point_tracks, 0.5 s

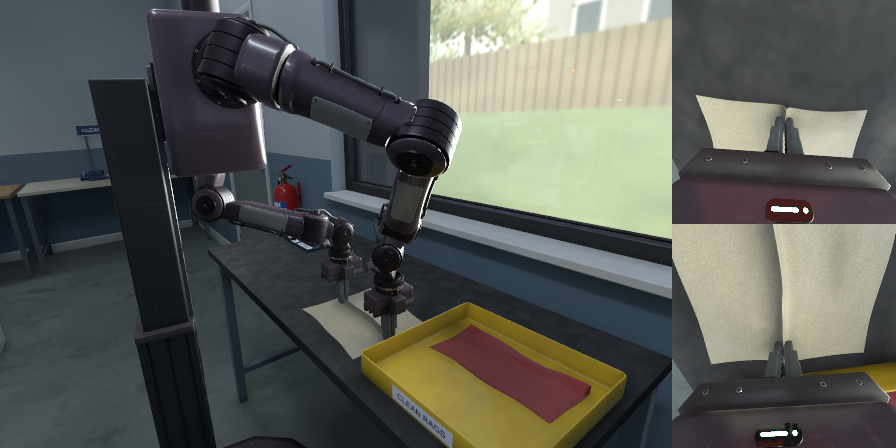R 128 266 890, 5 96 29, 87 -18 45, 3. L 21 216 1077, 6 96 28, 87 -18 45, 3. Base. Camera 526, -5 -96 -28
0: (387.5, 288.2, 0.856)
1: (384.3, 334.8, 0.885)
2: (391.9, 331.7, 0.896)
10: (340.1, 258.9, 1.043)
11: (345.6, 296.1, 1.082)
12: (338.9, 298.3, 1.072)
base: (0.000, 0.000, 0.000)

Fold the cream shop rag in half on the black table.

0: (381.9, 261.6, 0.828)
1: (378.1, 310.8, 0.856)
2: (386.9, 307.7, 0.868)
10: (333.8, 236.2, 1.016)
11: (339.5, 275.2, 1.055)
12: (332.7, 277.1, 1.045)
